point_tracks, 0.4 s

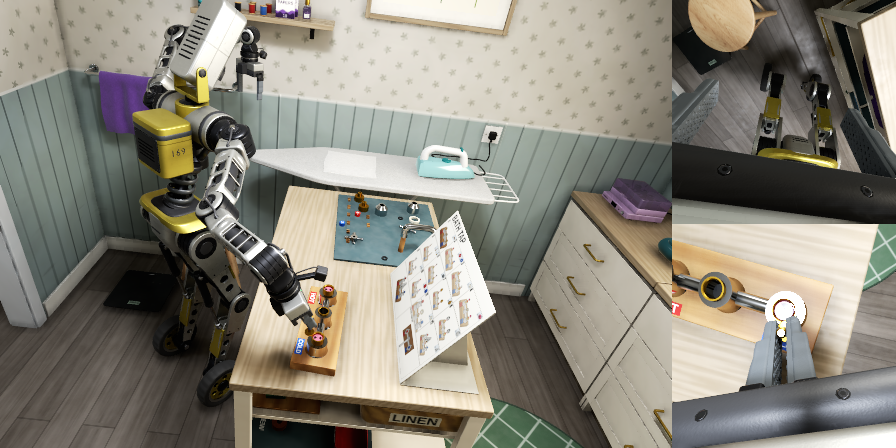R -61 223 981, 35 68 64, 36 53 -77, 7. L -340 -517 1673, -11 84 53, 74 43 -52, 110. Base. Camera 852, 11 -84 -53
0: (286.4, 289.7, 0.904)
1: (306.9, 315.9, 0.991)
2: (310.5, 324.0, 0.971)
10: (248.7, 59.7, 1.609)
11: (259.2, 96.1, 1.639)
12: (238.4, 87.2, 1.707)
base: (0.000, 0.000, 0.000)

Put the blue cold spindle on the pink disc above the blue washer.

0: (289.0, 290.5, 0.908)
1: (309.6, 317.4, 0.993)
2: (312.3, 323.6, 0.978)
